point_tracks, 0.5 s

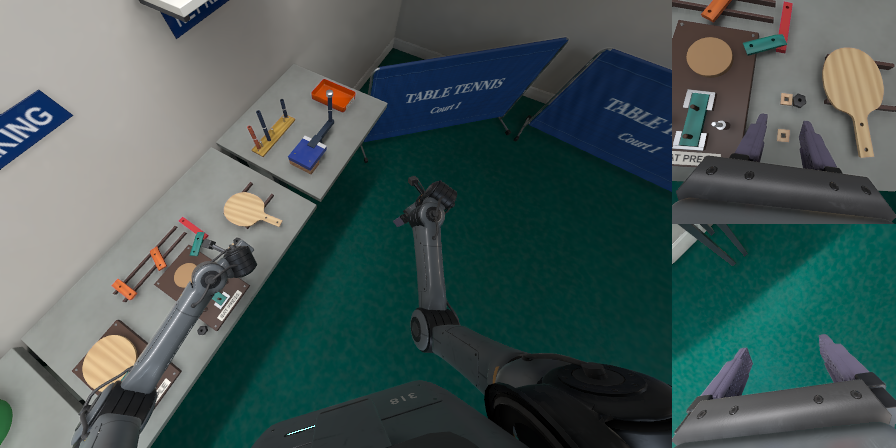R 269 -32 838, -13 23 97, 81 -53 23, 94. L -349 100 777, -46 0 89, 57 -77 30, 46. Base. Camera 864, 0 -36 -93
0: (423.1, 204.6, 0.722)
1: (395.4, 222.5, 0.825)
2: (417.9, 206.5, 0.851)
10: (236.9, 256.1, 0.671)
11: (241.0, 244.1, 0.787)
12: (227.6, 259.4, 0.768)
base: (0.000, 0.000, 0.000)

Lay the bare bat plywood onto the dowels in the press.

0: (423.1, 204.6, 0.722)
1: (395.3, 222.5, 0.825)
2: (417.9, 206.6, 0.851)
10: (262.3, 222.9, 0.720)
11: (258.3, 216.6, 0.831)
12: (248.1, 231.7, 0.810)
